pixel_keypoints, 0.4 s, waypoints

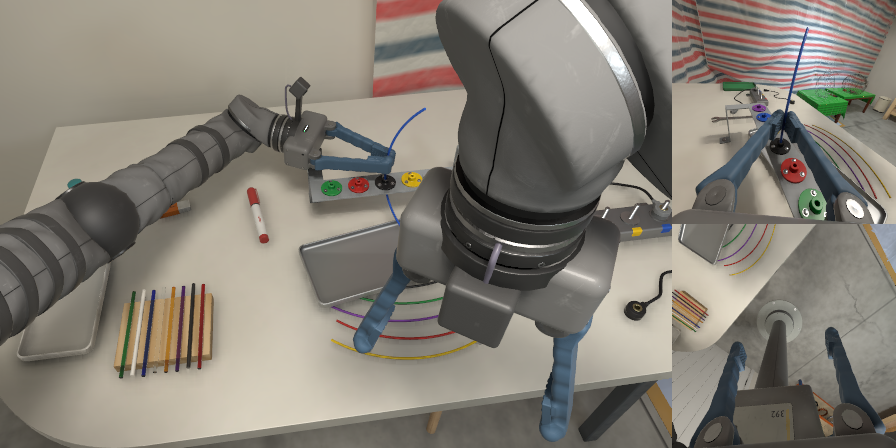R 87 105 368, 2 67 74, 88 34 -32, 124. L 82 -103 833, 95 27 -17, -32 73 -61, 1. Camera 1510, -2 -67 -74

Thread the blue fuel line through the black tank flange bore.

R655565500 L480379501544421493552393512
